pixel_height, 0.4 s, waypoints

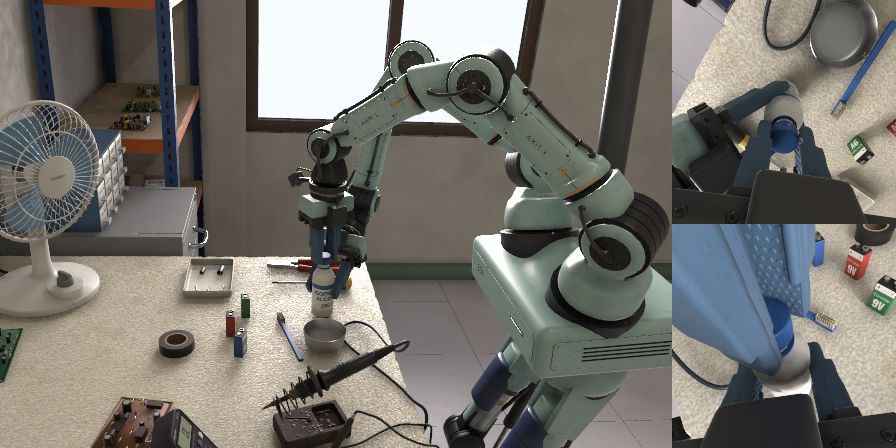R 9 628 1114, -34 57 -75, -91 0 41, 43. L 7 554 1114, 0 100 0, -83 0 -56, 25. Camera 686, 2 40 92, 100 -5 0

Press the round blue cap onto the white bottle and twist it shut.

R322287058501499500490 L323254129500500501475
